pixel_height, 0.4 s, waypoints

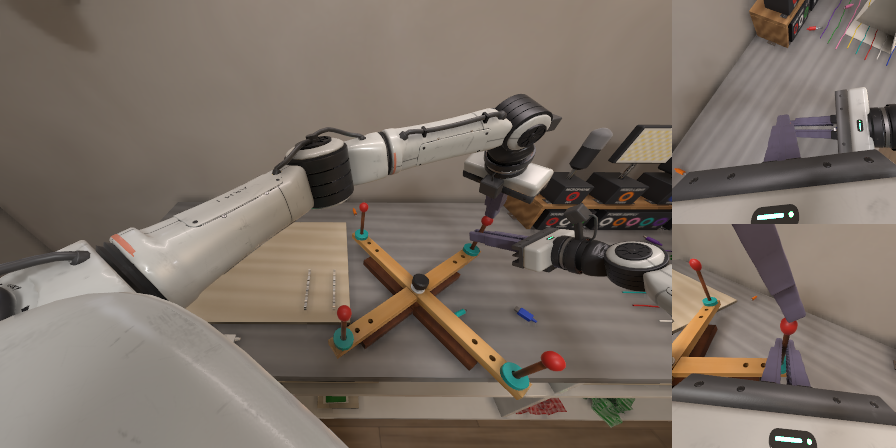R 372 402 431, -39 48 79, 90 0 44, 9. L 374 322 429, 41 86 30, 59 0 -81, 0. Base. Head 36 40. Camera 529, 0 64 76, 100 0 0

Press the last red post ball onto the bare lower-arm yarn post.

R476235124502500501492 L492210208499500501537 B500500500
